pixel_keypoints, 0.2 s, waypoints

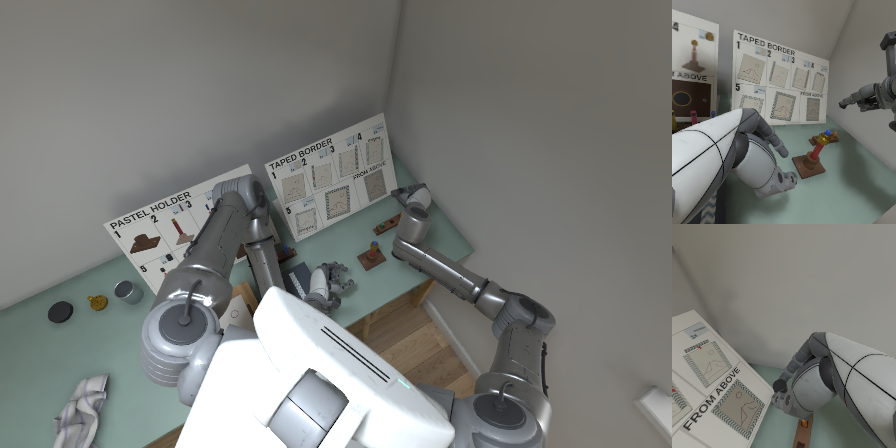R 207 -101 1167, -39 -17 91, 83 -49 26, 6, tips 16 34 134, 17 65 135, 7 48 68, -11 47 60. L 31 152 1084, 70 3 71, 41 80 -43, 13, tips 15 -30 134, 17 -71 136, 7 -47 80, -11 -43 71. Base. Camera 1139, 0 -47 -88

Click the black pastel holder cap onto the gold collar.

R583470462557465466560461464t504527489i505474489m500500500r500500500 L480580500511581502508570498t500500500i500500500m500501499r500500500 B500500500
